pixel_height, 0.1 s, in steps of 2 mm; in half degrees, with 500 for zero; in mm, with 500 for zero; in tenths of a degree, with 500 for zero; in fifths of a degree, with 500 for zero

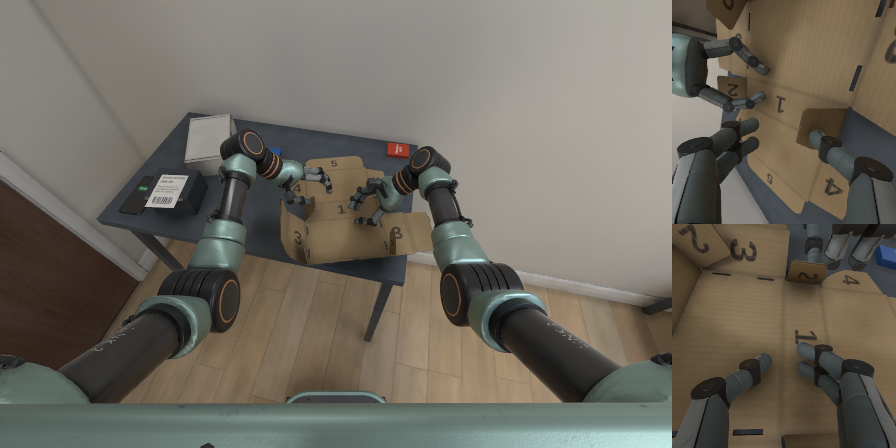R 59 642 486, -66 75 0, -17 -15 97, 27, tips 0 -22 145, 12 22 147, -12 22 147. L -52 592 512, 61 78 15, -76 63 -18, 55, tips 0 36 146, 12 -35 147, -12 -35 147. Base. Head 0 55. Camera 1445, 0 82 57, 100 0 0

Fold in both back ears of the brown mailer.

R356215397498500499505t500497501i500500500m500502502 L320194423500500500499t500498500i500499500m500499500 E500500
